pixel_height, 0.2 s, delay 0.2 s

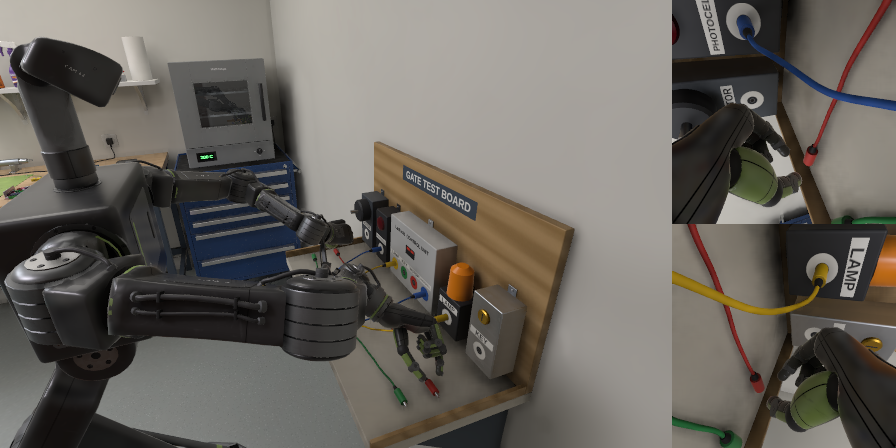R 154 545 499, 25 64 -73, 95 -2 31, 10, tips 15 29 124, 15 65 126, 6 44 74, -10 40 66, -21 39 60. L -23 543 1014, -23 64 74, -95 2 -31, 11, tips 15 -28 125, 15 -65 126, 6 -43 74, -10 -40 66, -21 -39 59. Base. Camera 585, -2 42 91, 100 4 0

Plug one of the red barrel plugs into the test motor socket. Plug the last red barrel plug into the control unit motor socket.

R430370040500500500499t500500500i500500500m500500500r500500499l500500500 L336243042500500500499t500500500i500500500m500500500r500500500l500500500 B500500500
